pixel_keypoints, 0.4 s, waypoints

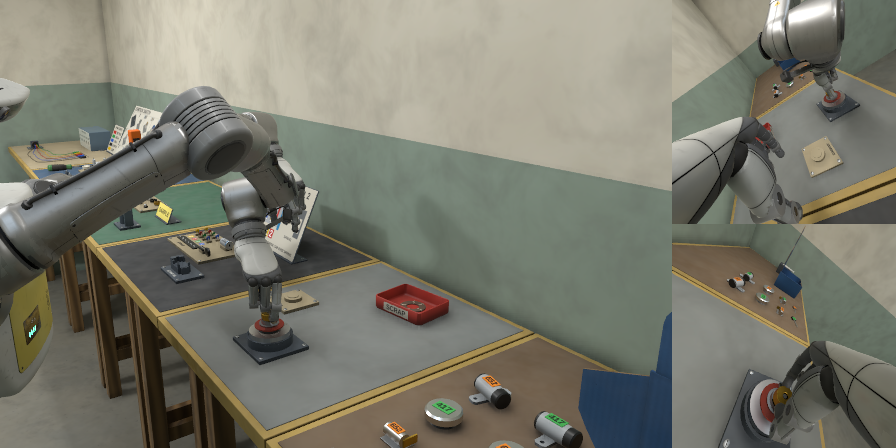R -126 173 1139, 1 96 29, 33 27 -90, 12, tips 16 31 122, 18 70 124, 7 48 68, -11 46 60. L -120 -3 1388, 2 96 28, -67 -19 72, 45, tips 12 -9 134, 16 -92 135, 7 -47 80, -11 -43 71. Base. Camera 556, -1 -96 -29

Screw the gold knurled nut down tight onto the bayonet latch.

R430546499424633494441638504t500499499i500502500m500500500r500499501 L445420500438492501457501498t500500500i500500500m500500500r500500500 B500500500
